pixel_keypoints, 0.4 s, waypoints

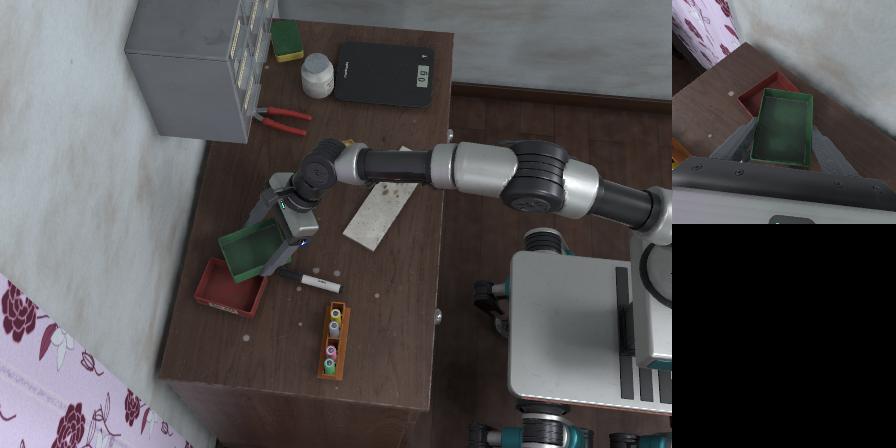R -153 49 1490, -50 56 66, -39 -82 41, 90. Camera 1425, -2 -44 -90

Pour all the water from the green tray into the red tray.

R449484500431568502412503499
